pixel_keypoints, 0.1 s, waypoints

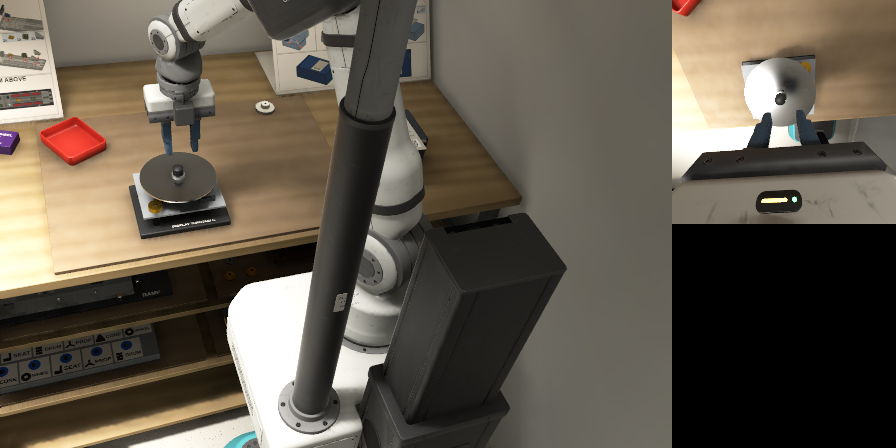R -276 -140 1240, -13 70 70, 93 -16 33, 35. Base. Camera 981, 13 -70 -70

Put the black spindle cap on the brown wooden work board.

R344301502330386502361381501 B501500500
